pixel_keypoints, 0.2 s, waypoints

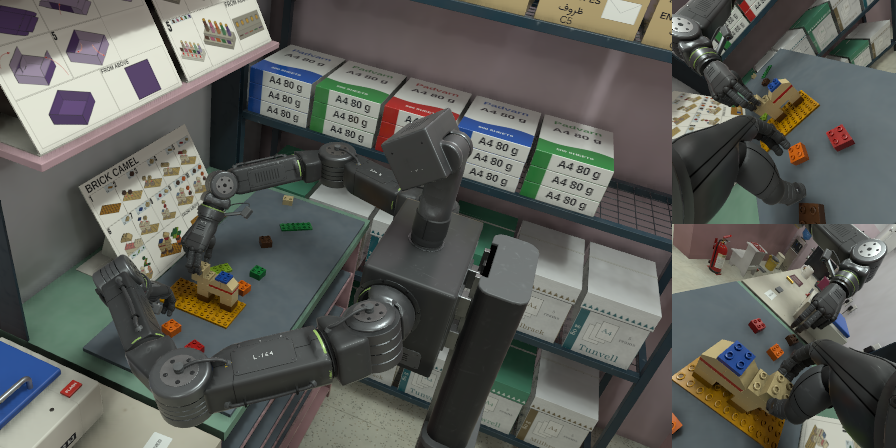R -322 100 1409, -15 82 55, -37 47 -80, 26, tips 13 21 104, 19 59 105, 5 59 105, -9 36 47, -18 35 43. L -381 203 1261, -14 82 55, -38 47 -80, 44, tips 12 -11 105, 20 -68 105, 5 -68 106, -8 -34 55, -18 -33 50. Base. Camera 1024, 14 -82 -56

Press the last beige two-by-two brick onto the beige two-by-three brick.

R367501501370556497361567505t500499500i500501500m500501500r500500500l501499501 L335582505327658508344635502t500500500i500501500m500499500r500500500l499500500 B500500500
